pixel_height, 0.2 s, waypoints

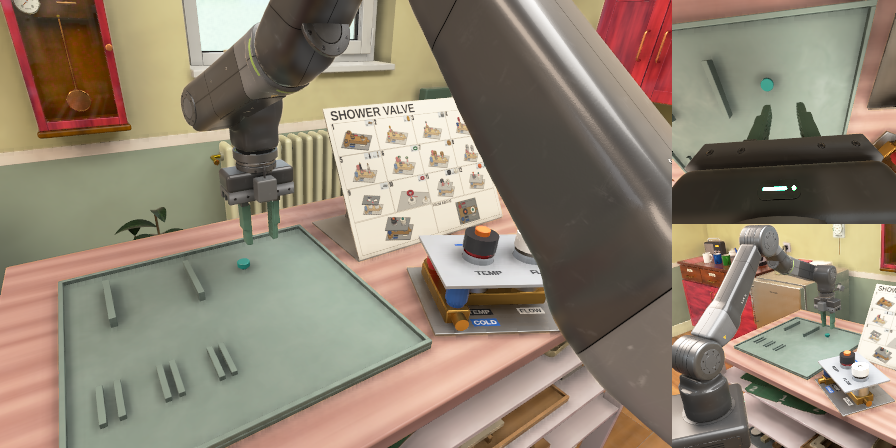R -121 335 622, 1 100 0, 86 0 52, 35. Base. Camera 418, 1 45 89, 100 -3 0

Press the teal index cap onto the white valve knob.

R244242061501500501500 B500500500
